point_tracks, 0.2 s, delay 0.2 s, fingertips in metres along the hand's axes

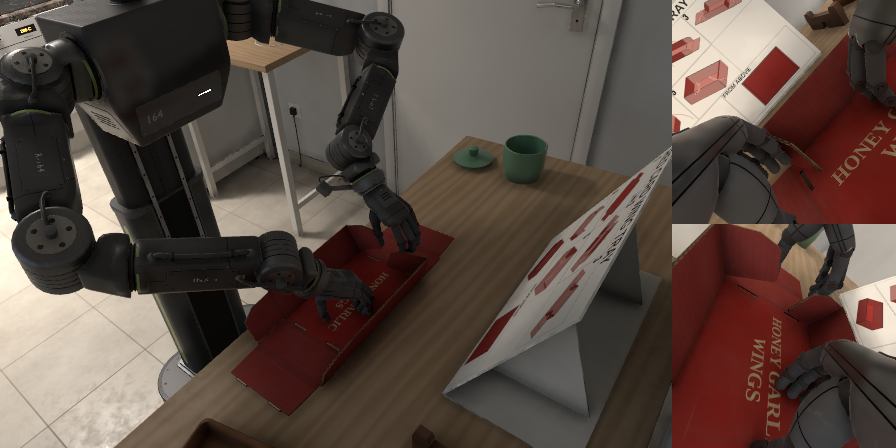R 13 151 898, 11 78 62, 89 -35 29, 47, tips 14 8 104, 19 68 105, 4 68 105, -10 70 102, -23 72 92. L 106 43 965, 18 83 53, -63 -32 71, 49, tips 12 -9 105, 17 -70 106, 3 -70 105, -10 -70 102, -23 -72 92. Base. Camera 682, -10 -79 -61
0: (335.1, 258.6, 0.824)
1: (325.3, 316.8, 0.888)
2: (359.1, 301.4, 0.908)
3 thumb: (0.014, 0.008, 0.104)
4 index: (0.019, 0.068, 0.105)
5 middle: (0.004, 0.068, 0.105)
6 ring: (-0.010, 0.070, 0.102)
7 little: (-0.023, 0.072, 0.092)
10: (383.0, 191.0, 0.901)
11: (378.7, 239.5, 0.989)
12: (404.3, 252.3, 0.941)
13 thumb: (0.012, -0.009, 0.105)
14 index: (0.017, -0.070, 0.106)
15 middle: (0.003, -0.070, 0.105)
16 ring: (-0.010, -0.070, 0.102)
17 little: (-0.023, -0.072, 0.092)
base: (0.000, 0.000, 0.000)

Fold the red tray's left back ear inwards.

0: (335.2, 266.4, 0.832)
1: (324.7, 323.6, 0.896)
2: (358.3, 308.7, 0.916)
3 thumb: (0.013, 0.009, 0.105)
4 index: (0.018, 0.069, 0.106)
5 middle: (0.004, 0.069, 0.105)
10: (376.4, 209.5, 0.889)
11: (379.8, 262.7, 0.965)
12: (404.9, 272.0, 0.911)
14 index: (0.018, -0.069, 0.105)
